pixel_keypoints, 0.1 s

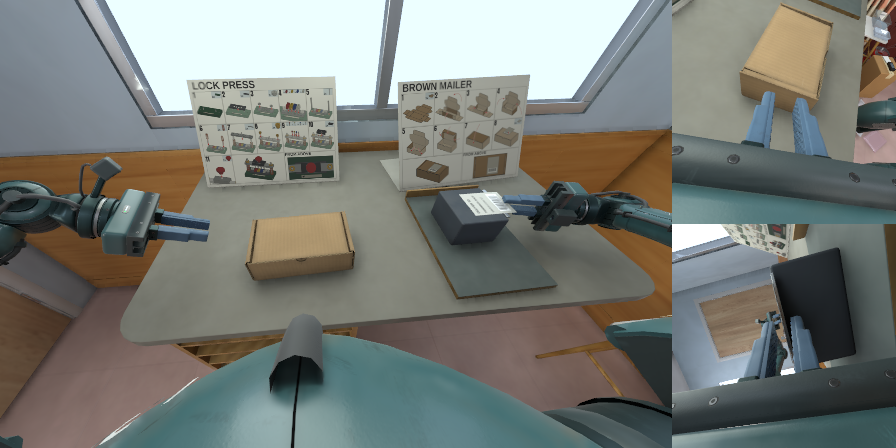R 405 -47 530, -97 -11 21, 8 71 70, 16. L -254 11 423, 83 16 53, 29 69 -67, 20. Base. Head -7 46. Camera 435, 0 -70 -72

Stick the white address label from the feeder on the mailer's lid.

R728475500669464511666473490 L280491500 B500500500
